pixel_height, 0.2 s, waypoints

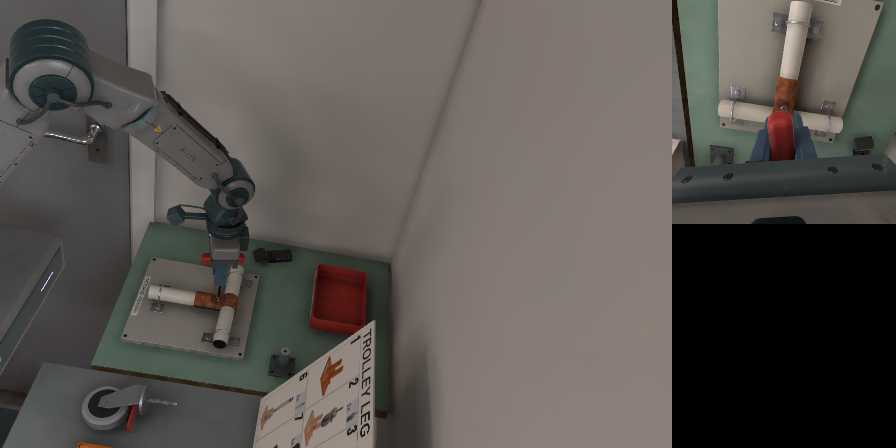R -49 934 892, -1 100 0, -20 0 98, 17. Base. Camera 1041, 12 65 75, 98 -19 0

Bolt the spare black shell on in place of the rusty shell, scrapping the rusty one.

R219275106501441500483 B500500500
